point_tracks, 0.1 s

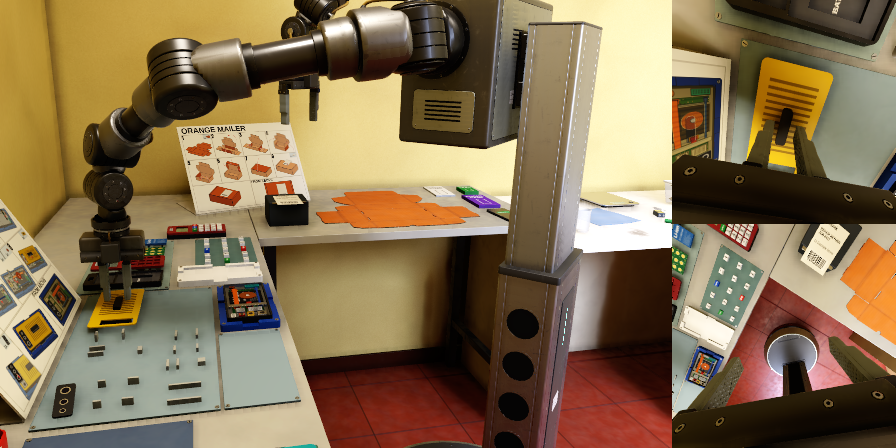R -93 -271 1492, -2 96 27, 54 -22 81, 110. L -423 134 1131, -2 96 27, 98 -4 22, 26. Base. Camera 476, 2 -96 -27
0: (298.7, 68.4, 1.460)
1: (283.1, 118.9, 1.439)
2: (313.4, 115.3, 1.545)
10: (111.1, 233.0, 1.099)
11: (128.9, 291.6, 1.136)
12: (103.8, 293.2, 1.126)
base: (0.000, 0.000, 0.000)

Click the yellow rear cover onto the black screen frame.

0: (298.9, 68.4, 1.459)
1: (283.2, 118.8, 1.439)
2: (313.5, 115.3, 1.544)
10: (111.3, 236.3, 1.100)
11: (129.1, 294.7, 1.137)
12: (104.0, 296.4, 1.127)
